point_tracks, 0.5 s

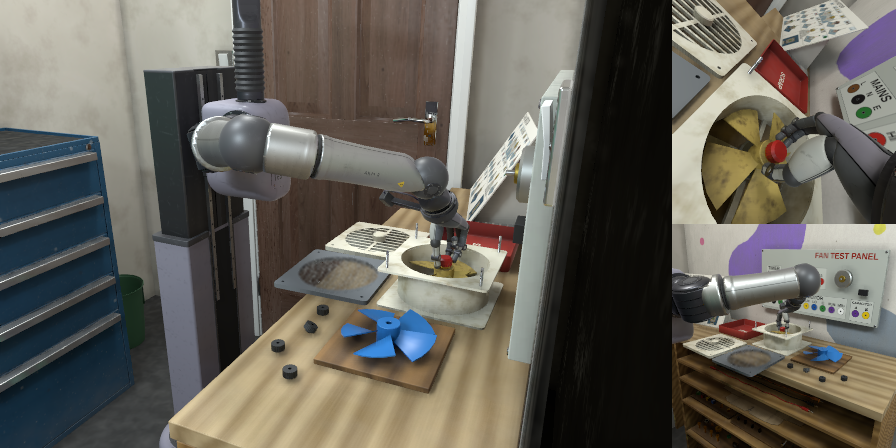R 206 67 990, -1 95 31, 69 -22 69, 33, tips 13 17 104, 20 63 105, 5 62 105, -9 34 52. Base. Camera 463, 0 -94 -33
0: (448.7, 197.3, 0.952)
1: (435.6, 262.0, 0.971)
2: (451.1, 254.6, 1.008)
3: (0.013, 0.017, 0.104)
4: (0.020, 0.063, 0.105)
5: (0.005, 0.062, 0.105)
6: (-0.009, 0.034, 0.052)
base: (0.000, 0.000, 0.000)

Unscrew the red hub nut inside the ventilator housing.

0: (448.7, 196.7, 0.952)
1: (429.5, 257.2, 0.991)
2: (457.8, 257.4, 0.991)
6: (-0.009, 0.034, 0.055)
